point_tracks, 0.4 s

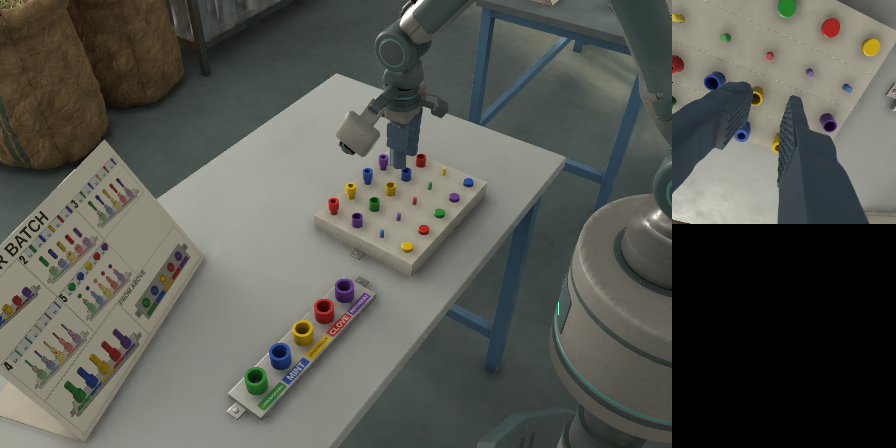R 124 -124 1250, 4 73 68, -54 59 -60, 28. Base. Camera 929, -4 -73 -68
0: (400.1, 107.3, 1.168)
1: (404.0, 153.2, 1.264)
2: (392.4, 166.2, 1.236)
base: (0.000, 0.000, 0.000)

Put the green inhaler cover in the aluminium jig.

0: (373.3, 140.0, 1.202)
1: (379.6, 182.7, 1.297)
2: (365.7, 195.2, 1.271)
